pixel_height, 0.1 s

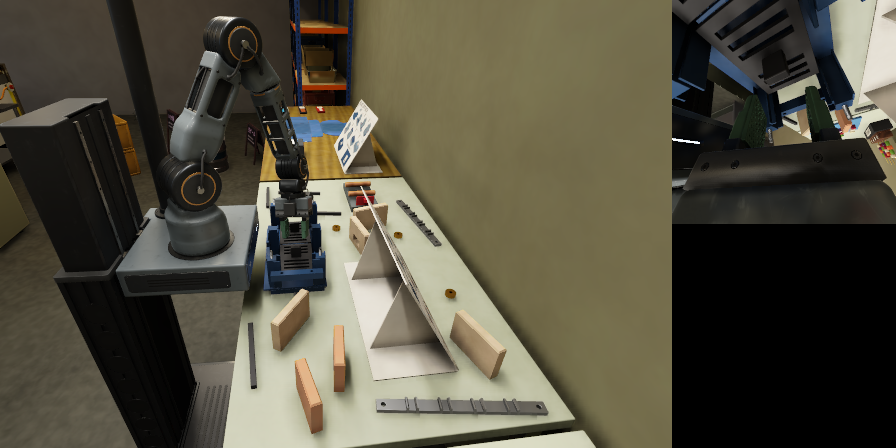R -108 549 870, 5 94 -35, 98 -10 -14, 46. Base. Camera 682, 1 51 86, 100 -2 0

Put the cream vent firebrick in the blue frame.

R295230140503518494500
